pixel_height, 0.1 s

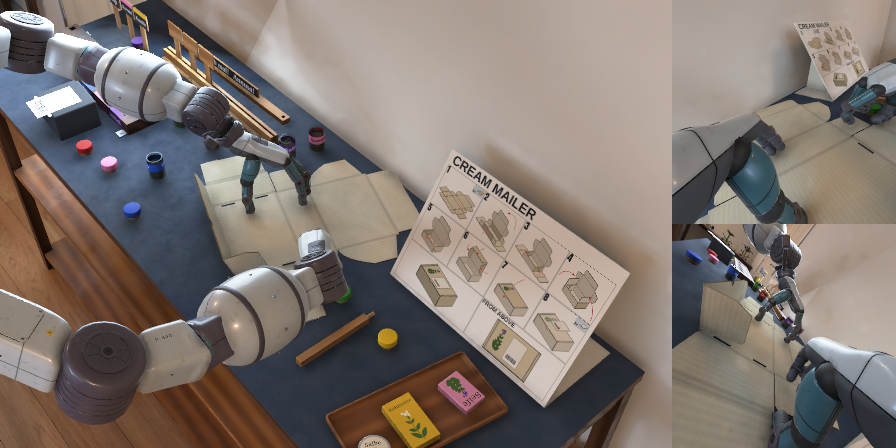R -38 1312 1156, 13 95 29, -11 -27 95, 32, tips 24 22 136, 24 94 138, 8 54 93. L -141 1299 1358, 12 93 -35, -98 5 -19, 98, tips 24 0 153, 30 -118 155, 7 -119 154. Base. Camera 1324, 0 71 70, 100 0 0

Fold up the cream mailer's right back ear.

R323270010501505503501t500499501i500501500m500500499 L274205010500500500501t497501500i500500500m499501501 B500500500
